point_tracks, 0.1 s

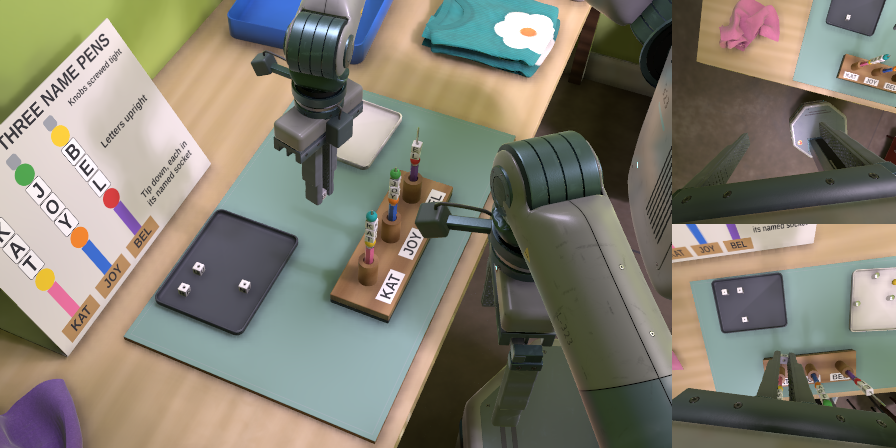R -23 -49 1251, -1 64 77, 63 -59 50, 14. L 166 131 887, 0 64 77, 3 -77 64, 128. Base. Camera 1098, 0 -64 -77
0: (318.3, 127.8, 1.159)
1: (311.0, 195.5, 1.242)
2: (326.1, 182.0, 1.259)
10: (517.2, 283.3, 0.794)
11: (492.7, 292.5, 0.934)
12: (505.3, 419.1, 0.840)
base: (0.000, 0.000, 0.000)

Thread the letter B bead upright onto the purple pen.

0: (369.9, 80.2, 1.166)
1: (362.2, 150.9, 1.250)
2: (372.3, 137.7, 1.267)
10: (517.4, 283.0, 0.795)
11: (492.8, 292.4, 0.934)
12: (505.4, 418.9, 0.840)
